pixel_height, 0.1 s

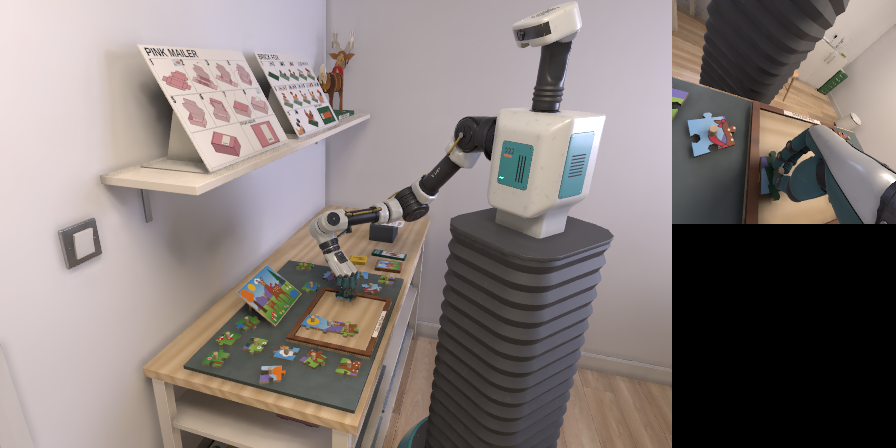R 41 691 1197, -1 100 1, 68 1 -74, 4, tips 15 36 124, 24 54 126, 6 55 125, -10 41 59, -21 41 54. Base. Camera 742, 0 36 93, 100 -1 0

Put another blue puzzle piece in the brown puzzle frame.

R345291047500500500496t501507498i499497499m501497499r500500500l500500500 B500500500
